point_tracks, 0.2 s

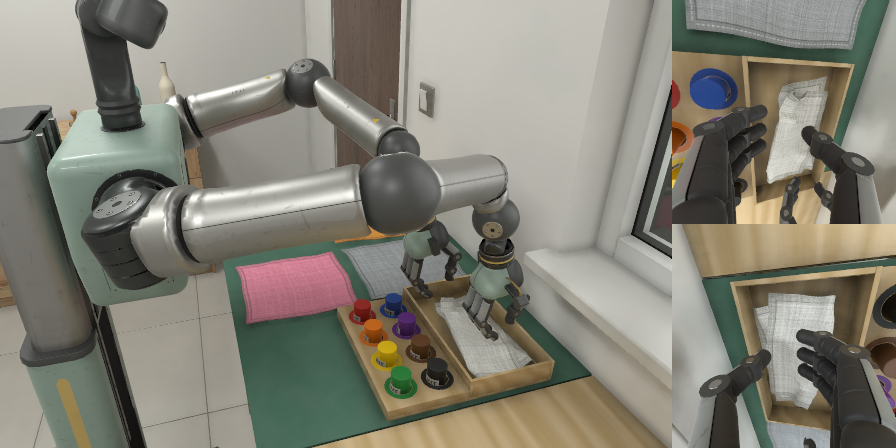R 310 185 990, 18 84 52, -94 30 -15, 29, tips 0 -24 145, 23 23 147, 0 23 147, -23 23 146. L 211 118 1096, 29 81 51, 92 -38 9, 40, tips 0 30 145, 23 -27 147, 0 -28 147, -23 -28 147. Base. Camera 721, -2 -89 -46
0: (496.1, 270.6, 0.927)
1: (509.0, 316.0, 0.993)
2: (486.0, 324.4, 0.986)
3: (0.000, -0.024, 0.145)
4: (0.023, 0.023, 0.147)
5: (0.000, 0.023, 0.147)
6: (-0.023, 0.023, 0.146)
10: (423.5, 233.4, 1.035)
11: (447.7, 273.5, 1.099)
12: (422.0, 284.5, 1.093)
13: (0.000, 0.030, 0.145)
14: (0.023, -0.027, 0.147)
15: (0.000, -0.028, 0.147)
16: (-0.023, -0.028, 0.147)
base: (0.000, 0.000, 0.000)

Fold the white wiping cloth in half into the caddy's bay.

0: (498.6, 282.7, 0.915)
1: (509.8, 323.9, 0.987)
2: (491.7, 331.5, 0.983)
3: (0.000, -0.019, 0.145)
4: (0.023, 0.018, 0.147)
5: (0.000, 0.017, 0.147)
6: (-0.023, 0.019, 0.146)
10: (423.6, 233.5, 1.035)
11: (447.9, 273.6, 1.098)
12: (422.0, 284.7, 1.093)
14: (0.023, -0.028, 0.147)
